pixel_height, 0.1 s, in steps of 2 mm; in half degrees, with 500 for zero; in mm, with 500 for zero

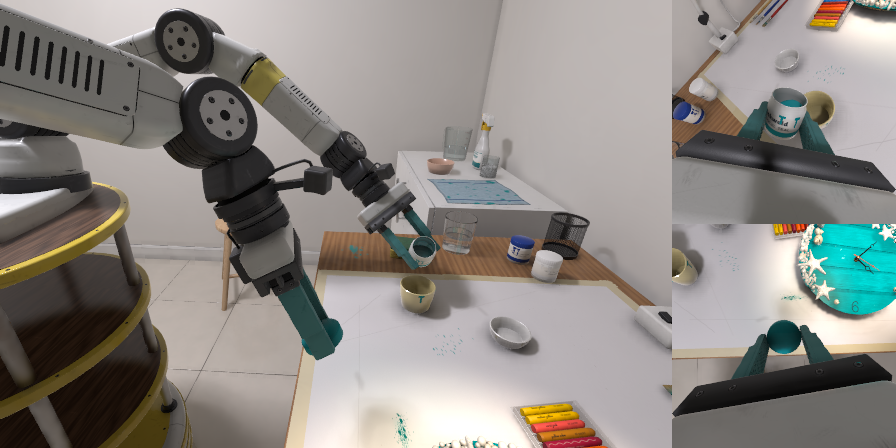R -16 288 313, 41 91 -8, 13 -14 -98, 51. L 181 334 583, 62 67 -40, -78 48 -41, 47. Camera 1178, 1 42 91, 100 -2 0

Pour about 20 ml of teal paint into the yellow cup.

R318329445500500500490 L422253422500500500491
